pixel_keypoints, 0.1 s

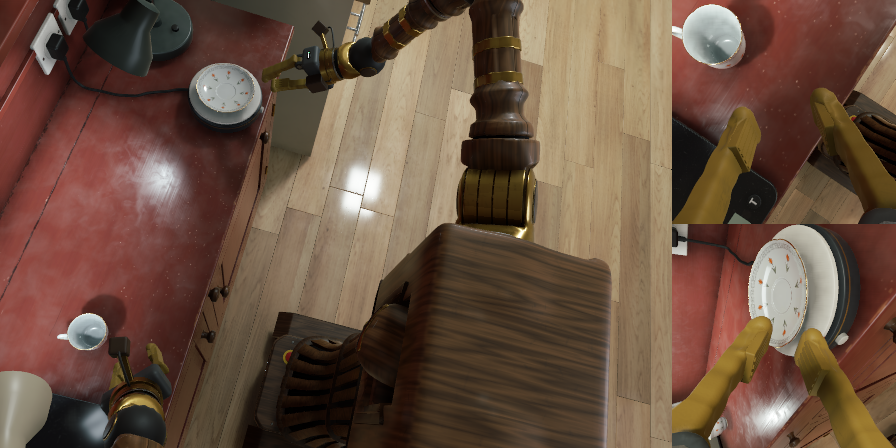R -130 -299 1088, -91 10 39, 40 34 85, 20. L -319 225 844, -34 -18 92, 84 -50 21, 40. Camera 1037, 17 -34 -93

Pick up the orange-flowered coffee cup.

R489265500 L299751507306684502276724499
